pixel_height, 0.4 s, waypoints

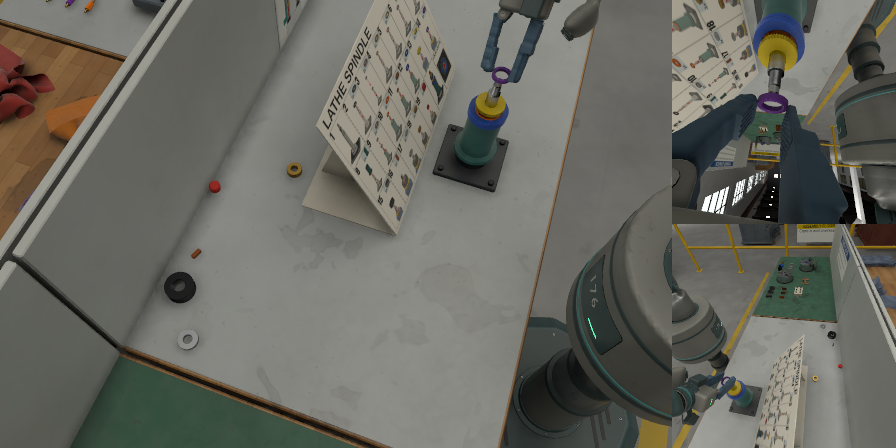R 319 828 732, -25 75 -62, 86 -13 -50, 34. Base. Camera 1116, 0 89 46, 100 -1 0

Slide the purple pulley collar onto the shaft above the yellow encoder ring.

R505084262500500500493 B500500500
